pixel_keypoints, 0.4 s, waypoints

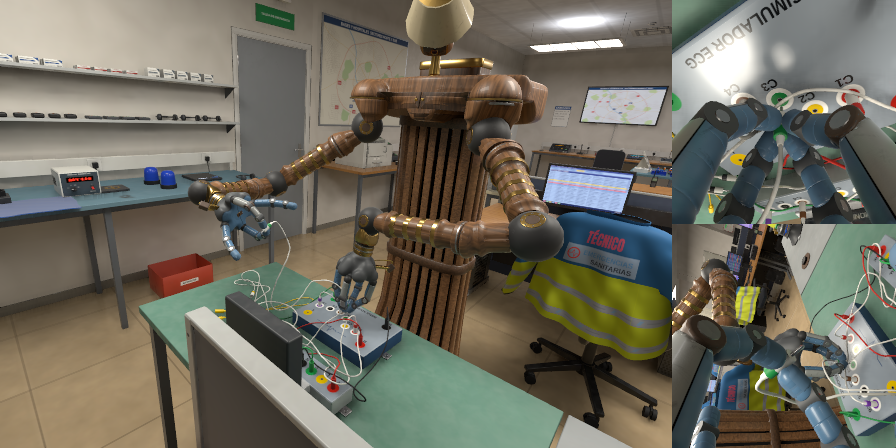R -199 15 990, 82 40 -42, 3 69 72, 4, tips 0 -11 163, 116 -1 177, -6 12 163, -115 0 177. L 34 255 1076, -24 94 25, 85 33 -40, 4, tips 0 11 178, 16 0 178, 0 -13 179, -9 0 178. Base. Camera 661, 5 -95 -30

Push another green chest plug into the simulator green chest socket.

R401481500429503503430509497t501515487i501500500m506477480r499500500 L520569500512622502507619498t500476484i465500475m500536473r532500475 B500500500
